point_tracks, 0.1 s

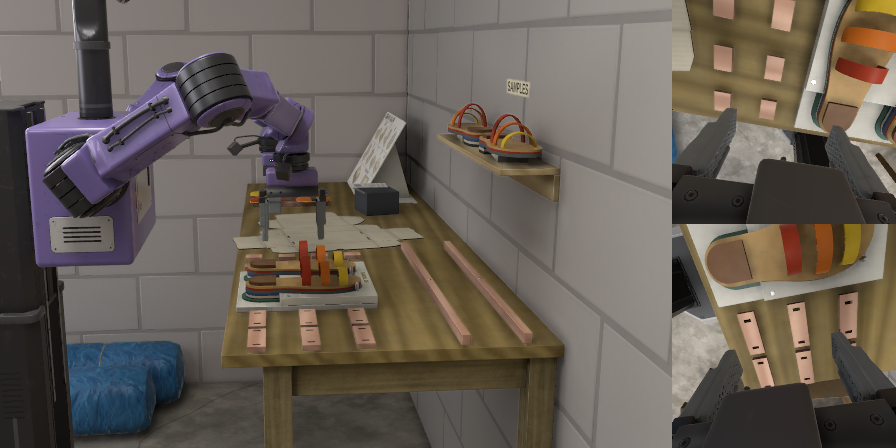R -81 17 1579, 1 98 22, 100 -3 8, 94. L -140 -44 1890, 0 98 22, 8 22 -97, 94. Base. Camera 520, 0 -98 -21
0: (290.7, 169.1, 1.553)
1: (262.0, 232.6, 1.575)
2: (322.0, 230.9, 1.583)
10: (272.3, 150.9, 1.864)
11: (273.6, 208.4, 1.835)
12: (273.2, 198.7, 1.946)
base: (0.000, 0.000, 0.000)

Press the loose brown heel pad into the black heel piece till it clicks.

0: (289.8, 168.7, 1.545)
1: (260.4, 232.4, 1.566)
2: (320.9, 231.1, 1.575)
10: (272.5, 151.1, 1.865)
11: (273.9, 208.6, 1.835)
12: (273.4, 198.9, 1.946)
